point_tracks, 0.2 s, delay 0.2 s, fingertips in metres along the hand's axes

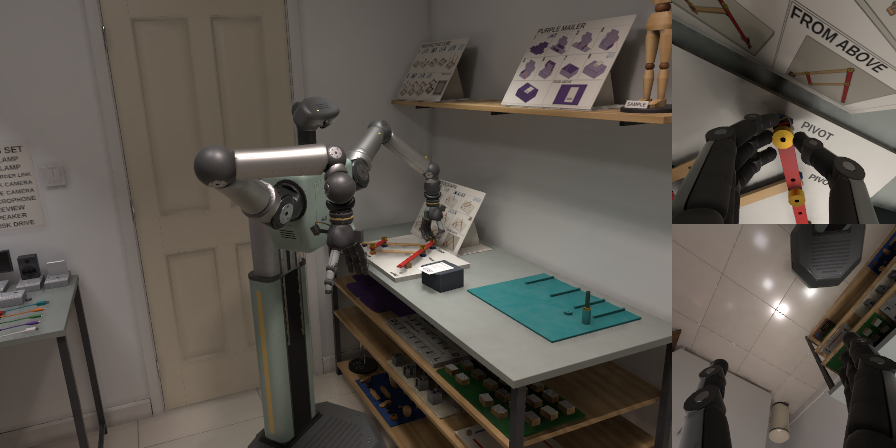R 21 136 1381, 5 96 26, 52 -25 82, 126, tips 0 -75 145, 23 74 147, 0 74 147, -23 74 147. L 431 60 2399, 5 96 26, 68 16 -72, 20, tips 0 19 145, 23 -14 146, 0 -19 147, -23 -15 145. Base. Camera 800, -5 -96 -27
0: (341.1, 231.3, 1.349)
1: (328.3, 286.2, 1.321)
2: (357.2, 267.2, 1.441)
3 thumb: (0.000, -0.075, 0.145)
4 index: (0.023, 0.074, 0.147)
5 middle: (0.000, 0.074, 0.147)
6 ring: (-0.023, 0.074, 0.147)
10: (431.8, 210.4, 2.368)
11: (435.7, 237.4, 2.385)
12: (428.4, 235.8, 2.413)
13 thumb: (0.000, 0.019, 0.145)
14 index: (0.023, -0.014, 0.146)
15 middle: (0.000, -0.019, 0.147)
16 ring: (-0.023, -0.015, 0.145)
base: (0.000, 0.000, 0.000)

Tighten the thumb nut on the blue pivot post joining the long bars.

0: (341.2, 231.3, 1.349)
1: (328.4, 286.3, 1.321)
2: (357.3, 267.2, 1.440)
10: (431.6, 210.7, 2.367)
11: (432.2, 237.7, 2.387)
12: (431.4, 236.1, 2.411)
13 thumb: (0.000, 0.014, 0.143)
14 index: (0.023, -0.013, 0.146)
15 middle: (0.000, -0.015, 0.145)
16 ring: (-0.023, -0.014, 0.145)
